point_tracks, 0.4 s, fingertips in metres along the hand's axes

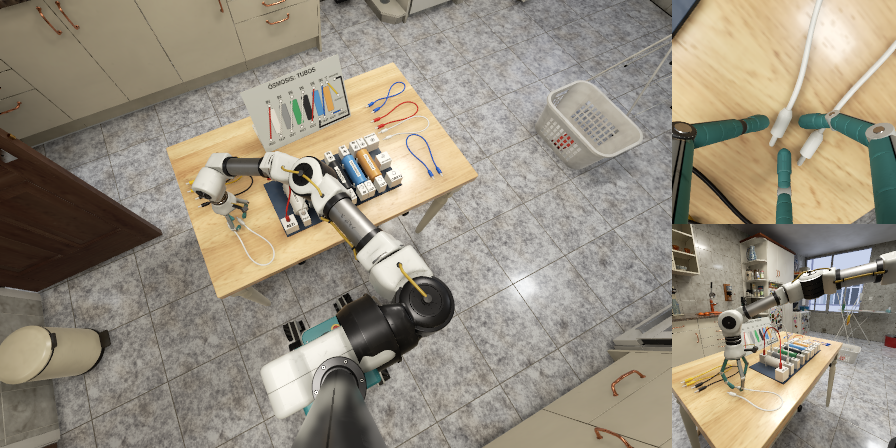R -379 -14 1181, 0 35 94, -76 61 -23, 36, tips 0 -24 199, 21 12 199, -21 13 200. Base. Camera 1122, 0 -36 -93
0: (226.9, 206.9, 1.068)
1: (243.3, 215.1, 1.187)
2: (231.3, 223.8, 1.174)
3 thumb: (0.000, -0.024, 0.199)
4 index: (0.021, 0.012, 0.199)
5 middle: (-0.021, 0.013, 0.200)
base: (0.000, 0.000, 0.000)

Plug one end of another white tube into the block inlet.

0: (228.6, 209.1, 1.075)
1: (244.2, 216.6, 1.195)
2: (233.1, 226.2, 1.180)
3 thumb: (0.000, -0.025, 0.200)
4 index: (0.022, 0.012, 0.199)
5 middle: (-0.022, 0.013, 0.199)
